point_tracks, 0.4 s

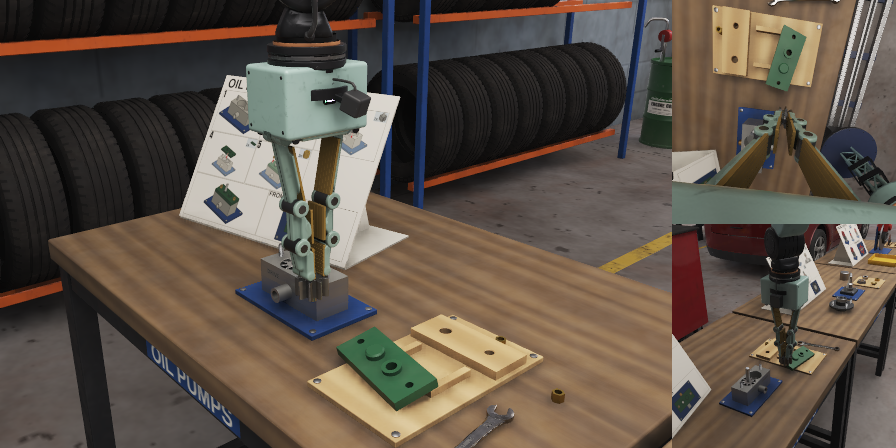R -31 42 872, 1 94 33, -77 22 -60, 11. Base. Camera 467, -1 -94 -34
0: (308.3, 163.9, 0.832)
1: (319.8, 253.8, 0.881)
2: (300.6, 259.9, 0.863)
base: (0.000, 0.000, 0.000)

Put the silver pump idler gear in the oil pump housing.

0: (308.1, 137.2, 0.912)
1: (314.7, 221.1, 0.961)
2: (304.2, 224.8, 0.948)
